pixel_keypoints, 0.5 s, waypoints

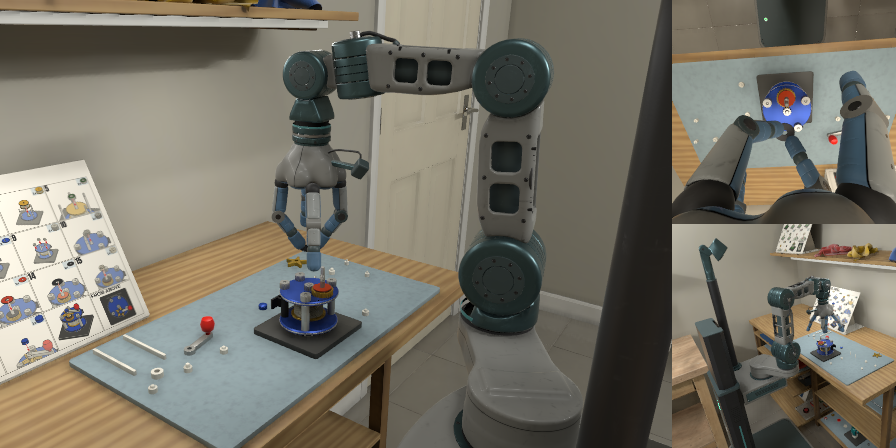R -43 24 960, -3 94 33, -99 0 -11, 10, tips 0 -14 158, 100 0 155, 0 16 158, -97 0 156. Base. Camera 507, 2 -95 -32

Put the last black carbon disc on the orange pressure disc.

R487433480493541481481541480t500510495i500500500m500485492r499500500 B500500500
